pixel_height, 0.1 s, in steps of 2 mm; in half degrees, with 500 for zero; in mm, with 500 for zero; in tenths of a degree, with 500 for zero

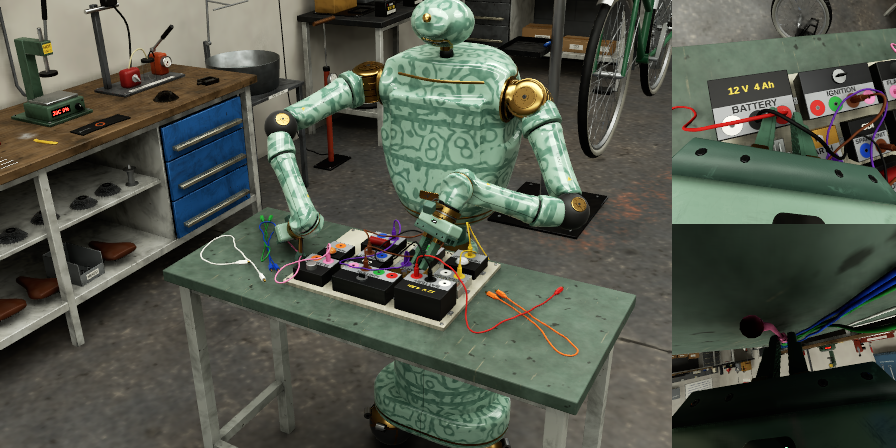R -191 994 1990, -35 58 74, -91 0 -42, 11. L 165 909 1651, -49 82 -29, -55 -3 83, 20. Base. Camera 1877, -2 43 90, 100 5 0

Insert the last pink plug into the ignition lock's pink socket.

R286228457493499495489 L421249501504499496500 B500500500
